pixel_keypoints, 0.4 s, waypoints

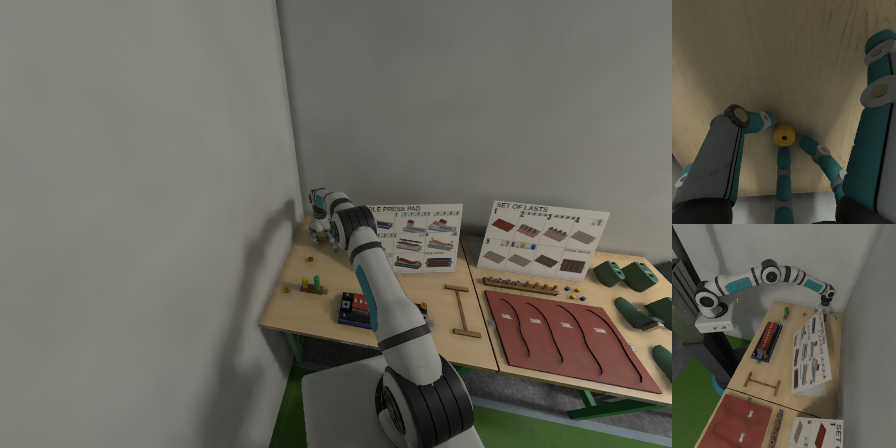R -71 69 1108, 0 72 69, -94 23 -24, 41, tips 0 -29 147, 111 -36 129, 16 23 146, -17 23 147, -111 -36 129. Base. Camera 1634, 0 -72 -69

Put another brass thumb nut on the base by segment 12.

R484493501490518499480522502t500504500i501500500m498498500r502497500l499499500
